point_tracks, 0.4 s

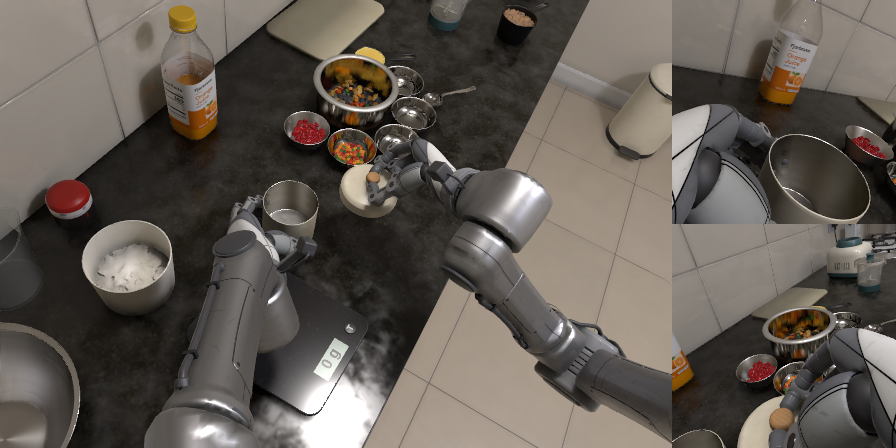R 53 -63 774, -77 24 59, 19 -79 58, 6, tips 17 36 122, 19 68 124, 7 48 68, -11 45 61. L -83 -1 828, 41 -17 90, 79 55 -26, 77, tips 11 -7 134, 25 -101 136, 6 -98 135, -11 -95 131. Camera 726, 14 -56 -81
0: (442.4, 154.8, 0.704)
1: (369.2, 187.1, 0.767)
2: (371.8, 174.1, 0.782)
3: (0.017, 0.036, 0.122)
4: (0.019, 0.068, 0.124)
5: (0.007, 0.048, 0.068)
6: (-0.011, 0.045, 0.061)
10: (240.1, 236.9, 0.720)
11: (306.7, 239.3, 0.816)
12: (260.3, 205.9, 0.840)
13: (0.011, -0.007, 0.134)
14: (0.025, -0.101, 0.136)
15: (0.006, -0.098, 0.135)
16: (-0.011, -0.095, 0.131)

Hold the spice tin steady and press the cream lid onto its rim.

0: (380.2, 139.4, 0.692)
1: (311.6, 181.1, 0.747)
2: (311.8, 170.5, 0.758)
3: (0.018, 0.050, 0.117)
4: (0.021, 0.054, 0.118)
6: (-0.011, 0.046, 0.060)
10: (240.0, 236.8, 0.720)
11: (302.9, 236.5, 0.817)
12: (263.7, 208.3, 0.838)
13: (0.012, -0.029, 0.133)
14: (0.024, -0.087, 0.137)
15: (0.006, -0.090, 0.134)
